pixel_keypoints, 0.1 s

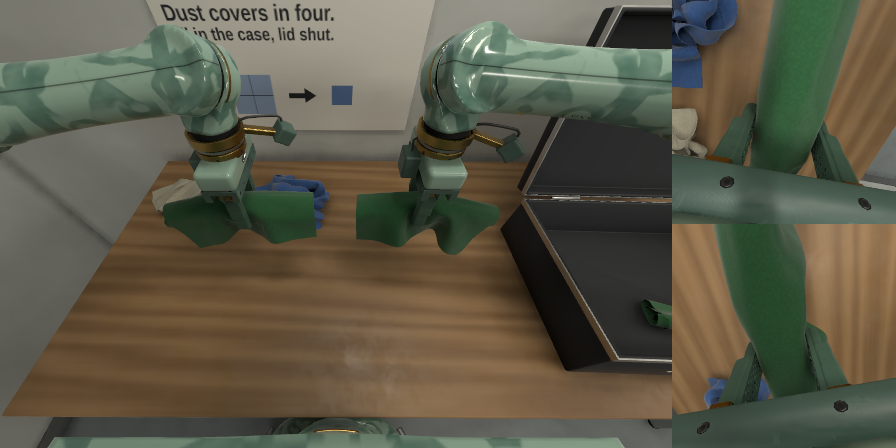R 136 -29 431, -1 62 79, -1 79 -62, 40. L -151 -25 432, 0 63 78, 1 78 -63, 49. Base. Head 0 52. Camera 517, 0 -62 -78

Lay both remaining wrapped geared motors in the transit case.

R602381496576456493582491501 L387384496406497501415456493 B500492500
